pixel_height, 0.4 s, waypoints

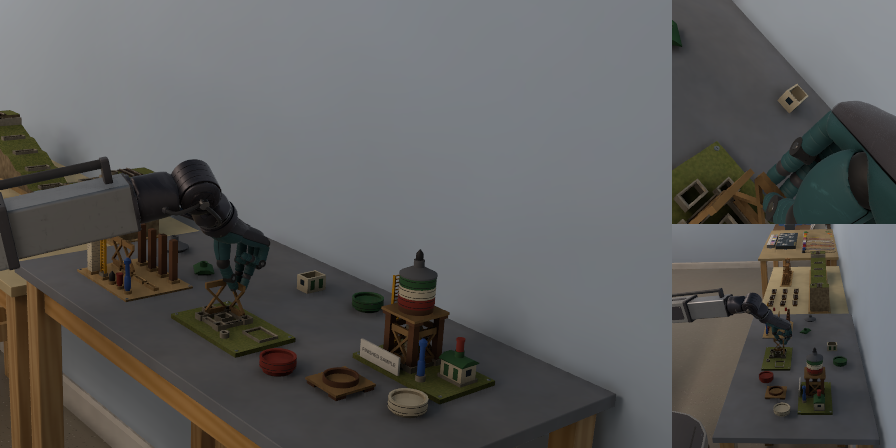R -138 603 1668, 3 100 6, 59 -7 81, 2, tips 15 39 122, 23 59 122, 6 53 124, -8 28 64, -17 31 56. Base. Camera 678, 1 28 96, 100 -5 0

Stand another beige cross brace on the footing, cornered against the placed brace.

R237280075500500500510t500494500i500507501m500507500r500500502l500500502
